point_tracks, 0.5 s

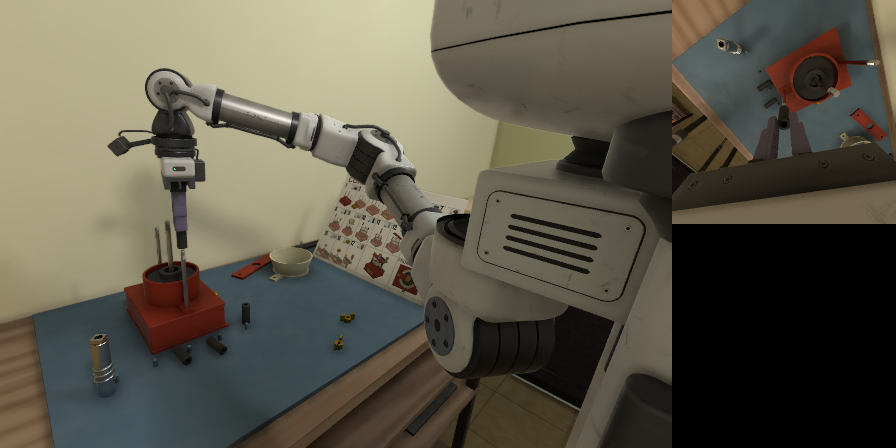R -285 -3 617, -7 95 29, -47 -29 83, 16. Base. Camera 1362, 7 -95 -30
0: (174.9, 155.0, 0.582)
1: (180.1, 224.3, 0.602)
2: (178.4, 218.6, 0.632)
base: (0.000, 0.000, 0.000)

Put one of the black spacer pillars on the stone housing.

0: (175.0, 161.0, 0.584)
1: (180.1, 228.4, 0.612)
2: (179.1, 225.0, 0.629)
